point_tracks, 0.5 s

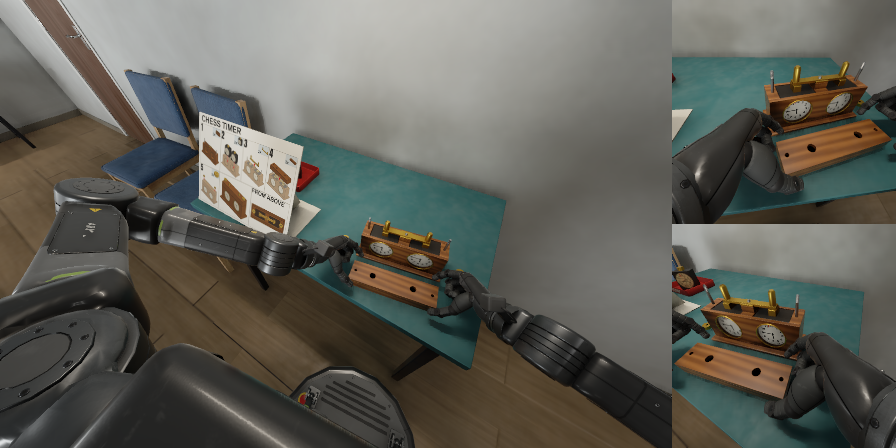R 237 166 535, -55 35 76, 37 -71 59, 51, tips 15 2 124, 15 92 125, 7 44 74, -10 40 66, -21 39 59. L 49 113 586, 60 67 44, -37 71 -59, 51, tips 15 -1 125, 15 -92 126, 6 -43 74, -10 -40 66, -21 -40 59. Base. Camera 1347, -3 -65 -76
0: (487.7, 285.9, 0.444)
1: (432.5, 306.7, 0.514)
2: (435.7, 279.7, 0.556)
3: (0.015, 0.002, 0.124)
4: (0.015, 0.092, 0.125)
5: (0.007, 0.044, 0.074)
6: (-0.010, 0.040, 0.066)
7: (-0.021, 0.039, 0.059)
10: (325.7, 236.4, 0.533)
11: (349.3, 277.8, 0.564)
12: (358.1, 255.2, 0.607)
13: (0.015, -0.001, 0.125)
14: (0.015, -0.092, 0.126)
15: (0.006, -0.043, 0.074)
16: (-0.010, -0.040, 0.066)
17: (-0.021, -0.040, 0.059)
base: (0.000, 0.000, 0.000)

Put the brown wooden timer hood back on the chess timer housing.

0: (483.5, 290.4, 0.457)
1: (430.2, 309.4, 0.528)
2: (433.5, 283.8, 0.568)
3: (0.015, 0.006, 0.124)
4: (0.015, 0.088, 0.125)
10: (326.1, 240.9, 0.546)
11: (349.3, 280.9, 0.578)
12: (357.7, 258.9, 0.620)
13: (0.015, -0.003, 0.125)
14: (0.015, -0.091, 0.126)
15: (0.006, -0.044, 0.074)
16: (-0.010, -0.040, 0.065)
